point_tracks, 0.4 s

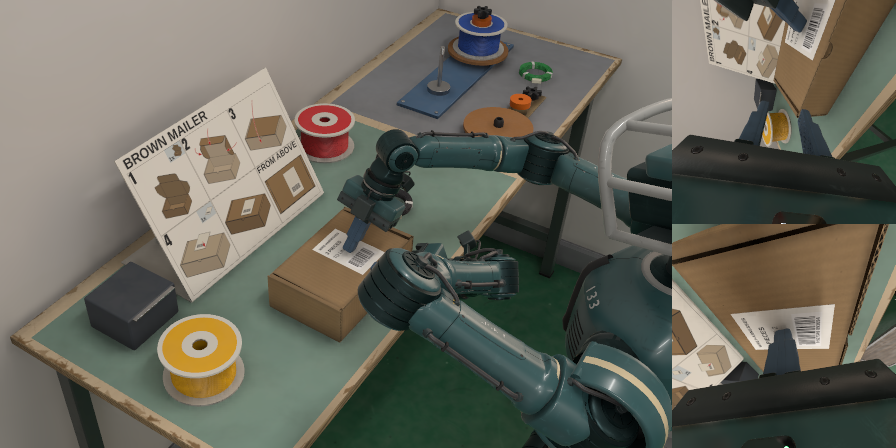R 28 39 1571, -38 80 45, 80 54 -27, 0. L 81 94 1427, -83 5 55, 33 85 42, 40. Base. Camera 1121, 1 -77 -63
0: (375.8, 191.1, 1.517)
1: (345.5, 240.7, 1.574)
2: (354.1, 246.5, 1.569)
10: (446.4, 277.1, 1.361)
11: (387.9, 292.7, 1.439)
12: (377.1, 263.8, 1.414)
base: (0.000, 0.000, 0.000)

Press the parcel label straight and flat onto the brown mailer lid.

0: (377.7, 187.7, 1.509)
1: (347.6, 237.8, 1.567)
2: (356.3, 243.6, 1.561)
10: (438.4, 286.9, 1.333)
11: (382.8, 300.1, 1.420)
12: (370.8, 271.3, 1.395)
